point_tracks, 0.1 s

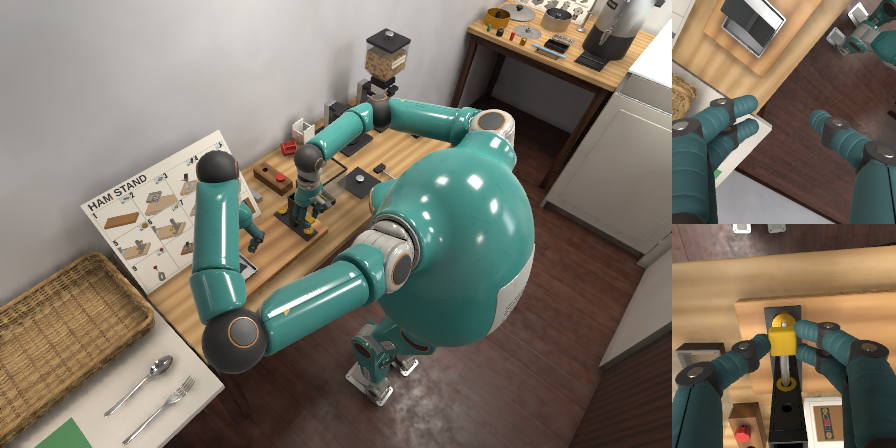R -77 -16 1210, -3 63 78, -68 56 -48, 18, tips 0 -19 145, 12 16 146, -12 17 146. L -219 49 913, -4 61 79, 100 10 -2, 44, tips 0 31 146, 12 -30 147, -12 -30 147. Base. Camera 1059, 4 -62 -79
0: (308.1, 189.4, 1.117)
1: (313.3, 214.1, 1.219)
2: (304.1, 221.2, 1.201)
3: (0.000, -0.019, 0.145)
4: (0.012, 0.016, 0.146)
5: (-0.012, 0.017, 0.146)
10: (227.6, 210.5, 0.818)
11: (250.7, 246.3, 0.912)
12: (222.1, 243.5, 0.914)
13: (0.000, 0.031, 0.146)
14: (0.012, -0.030, 0.147)
15: (-0.012, -0.030, 0.147)
base: (0.000, 0.000, 0.000)

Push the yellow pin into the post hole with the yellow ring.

0: (307.1, 188.8, 1.118)
1: (310.6, 214.9, 1.217)
2: (305.0, 219.2, 1.206)
3: (0.000, 0.001, 0.136)
4: (0.012, 0.002, 0.140)
5: (-0.012, 0.002, 0.140)
10: (227.6, 210.5, 0.818)
11: (250.7, 246.3, 0.912)
12: (222.2, 243.5, 0.914)
